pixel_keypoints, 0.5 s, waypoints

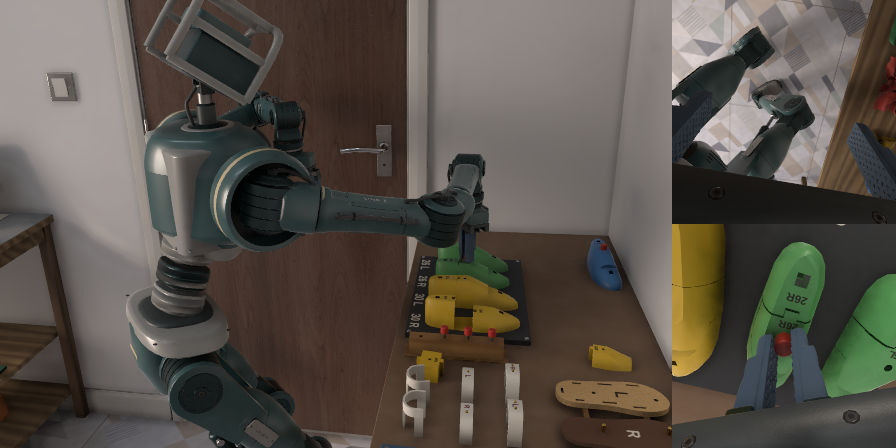R 303 71 1538, 5 94 34, -31 -31 90, 13. L -102 -50 1573, 5 93 36, 96 6 -28, 110. Base. Camera 716, -4 -93 -36

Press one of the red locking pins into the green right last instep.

R630472499633551496624540504 L453393500482469500431464500 B500500500
